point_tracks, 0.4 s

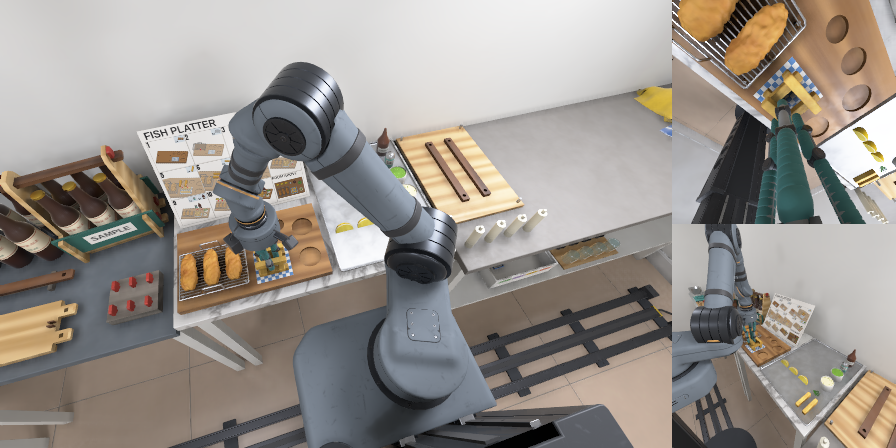R -176 94 797, 0 54 84, -28 -81 52, 25. Base. Camera 802, 0 -55 -84
0: (259.1, 235.4, 0.696)
1: (270.2, 265.9, 0.785)
2: (267.4, 251.3, 0.808)
base: (0.000, 0.000, 0.000)

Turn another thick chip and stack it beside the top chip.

0: (259.4, 236.4, 0.699)
1: (270.2, 266.0, 0.789)
2: (267.7, 252.7, 0.811)
